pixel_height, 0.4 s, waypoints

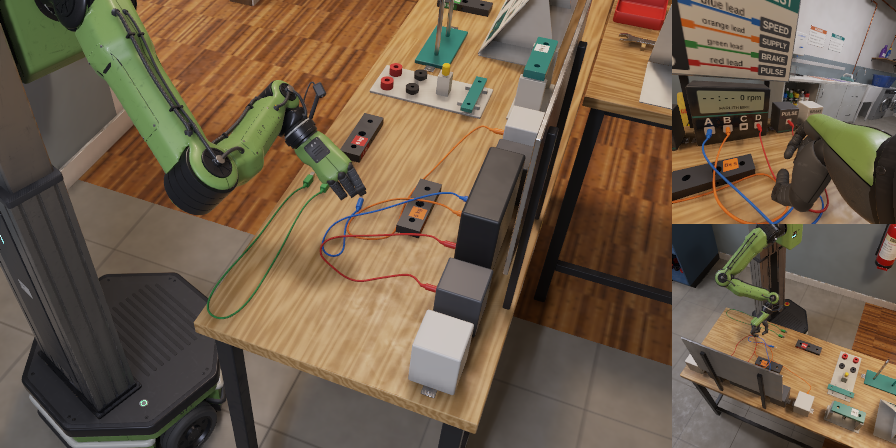R 39 939 1031, 49 87 5, 42 -19 -89, 9, tips 17 30 106, 18 64 108, 7 44 74, -10 40 66. Base. Camera 1042, 0 71 71, 100 0 0

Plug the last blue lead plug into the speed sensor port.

R367190096496470498499t500500501i500500500m500500500r500500500 B500500500
